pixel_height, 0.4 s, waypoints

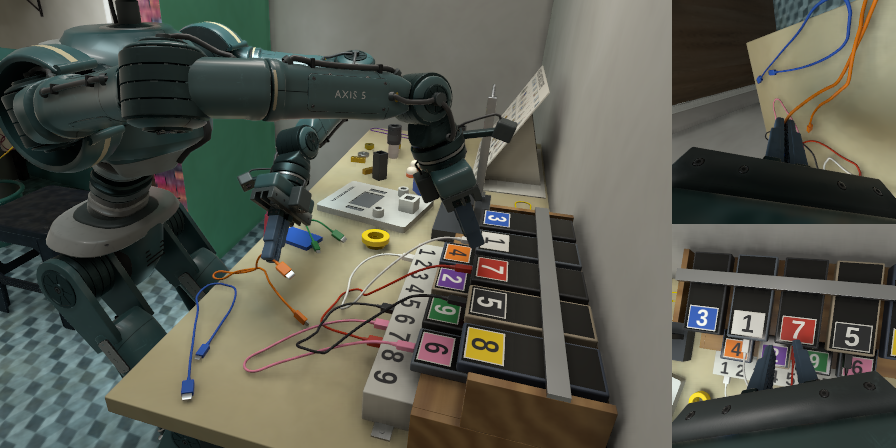R 195 324 622, 43 90 1, 2 0 -100, 25. L -102 403 693, -17 65 -74, 52 70 49, 3. Base. Camera 503, 0 45 89, 100 -1 0

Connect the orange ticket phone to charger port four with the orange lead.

R433223185500518500502 L275242116476501526497 B500500500
